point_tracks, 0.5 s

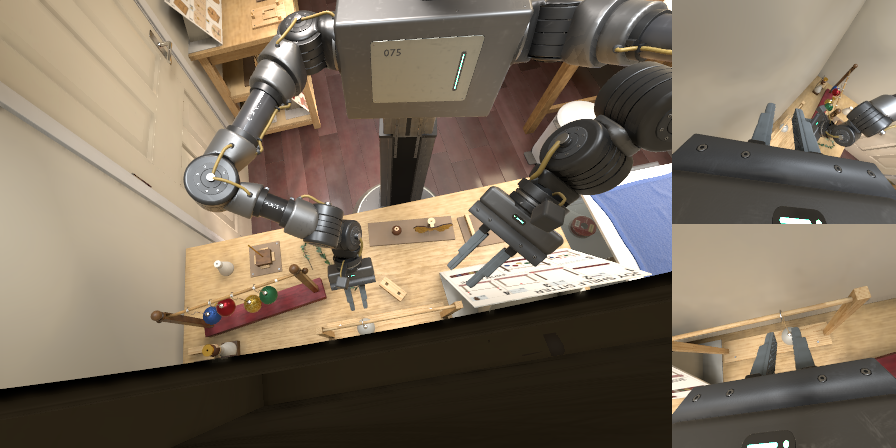R 58 208 826, 21 88 42, -98 21 6, 22. L 195 71 480, -54 73 41, -63 -68 37, 26. Base. Camera 1104, -14 -37 -92
0: (348.4, 264.8, 0.775)
1: (365.4, 301.2, 0.824)
2: (349.5, 304.3, 0.827)
10: (526.9, 210.3, 0.431)
11: (452.5, 258.8, 0.488)
12: (476.1, 280.9, 0.472)
base: (0.000, 0.000, 0.000)

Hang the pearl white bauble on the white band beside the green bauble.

0: (351.2, 275.6, 0.789)
1: (367.7, 310.8, 0.839)
2: (352.1, 313.8, 0.841)
10: (527.2, 210.9, 0.430)
11: (452.7, 259.3, 0.488)
12: (476.3, 281.4, 0.472)
